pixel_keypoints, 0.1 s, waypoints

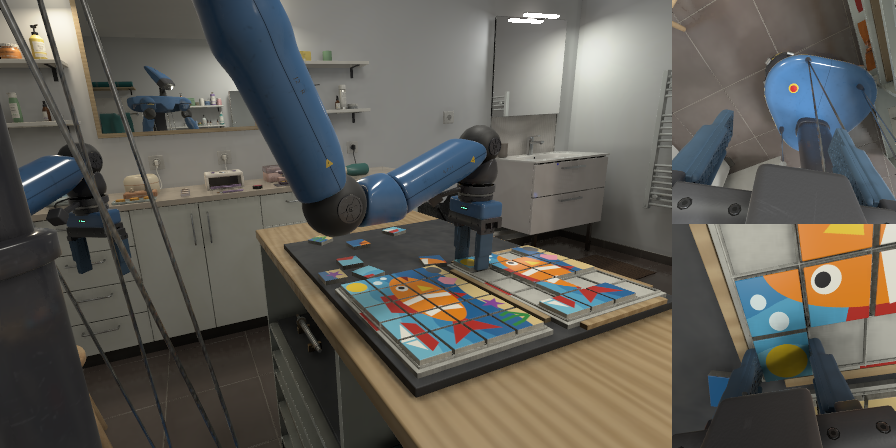R 273 70 761, 3 97 26, 37 23 -90, 47. L -491 92 801, 6 97 25, 97 1 -26, 94. Base. Camera 1172, -6 -97 -25

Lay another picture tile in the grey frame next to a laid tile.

R637464500621543506647560494 L257481500 B500500500
